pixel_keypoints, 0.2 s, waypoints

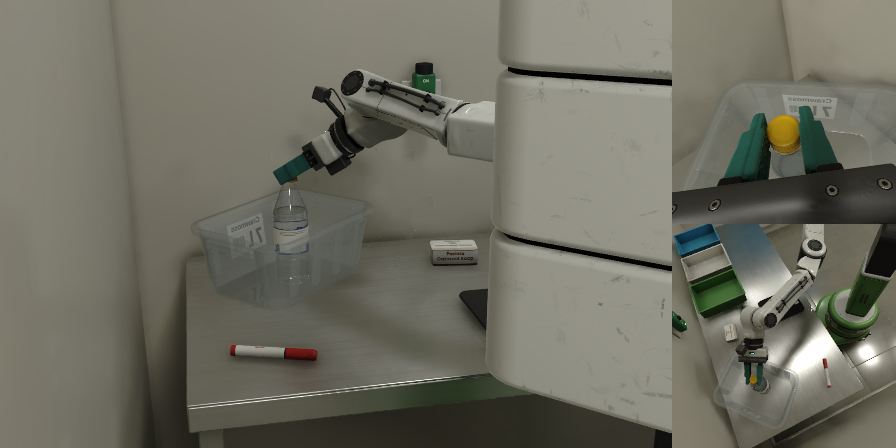R -89 -93 1496, -78 43 45, 34 -30 89, 30. Camera 1499, -2 -95 -32

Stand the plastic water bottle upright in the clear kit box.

R503376501449425510453421492
